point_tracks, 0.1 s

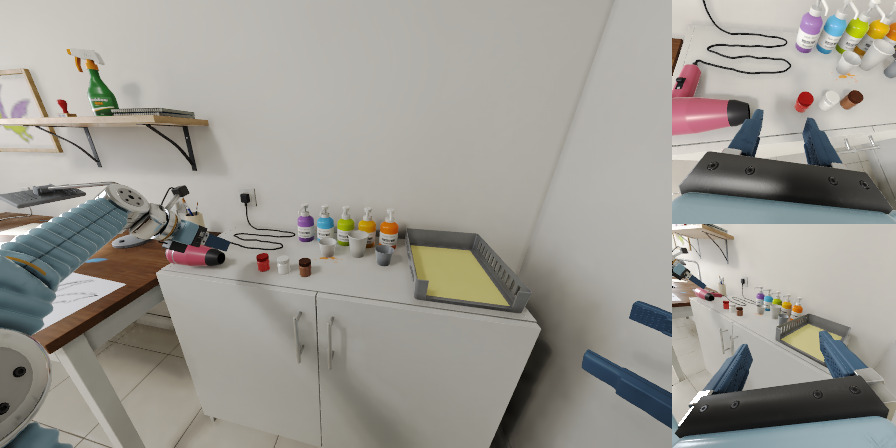R 340 137 264, -39 -27 88, 86 -46 24, 94. L -327 51 608, 35 35 87, 89 16 -42, 57. Camera 397, 0 -93 -36
0: (881.7, 461.5, 0.159)
1: (595.5, 368.3, 0.251)
2: (648.6, 312.1, 0.278)
10: (171.1, 227.1, 0.503)
11: (224.3, 244.6, 0.592)
12: (205.5, 239.2, 0.624)

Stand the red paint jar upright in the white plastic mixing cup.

0: (882.0, 461.7, 0.158)
1: (595.6, 368.3, 0.251)
2: (648.8, 312.1, 0.278)
10: (199.6, 225.2, 0.538)
11: (245.9, 241.8, 0.627)
12: (226.9, 236.8, 0.659)
